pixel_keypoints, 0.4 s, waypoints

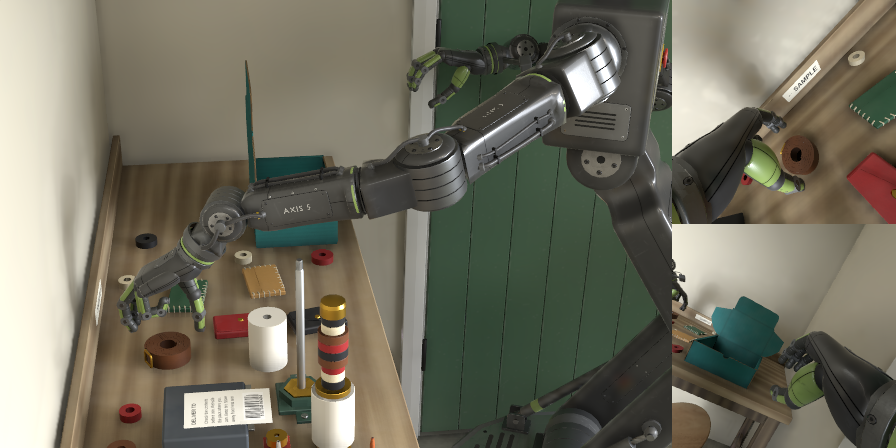R 179 -262 2166, -65 75 6, -71 -59 -38, 36, tips 15 21 124, 21 73 125, 4 72 125, -12 73 122, -27 75 109. L -257 149 1635, 0 89 45, 100 4 -8, 85, tips 15 3 124, 24 -97 126, 6 -97 125, -10 -40 66, -21 -39 59. Base. Camera 933, 0 -89 -45

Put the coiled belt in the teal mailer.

R626237500596317499579292501t500500500i500500500m500499500r500500500l500500500 L325543500365649500297645500t500500500i500500500r500500500l500500500 B500500500
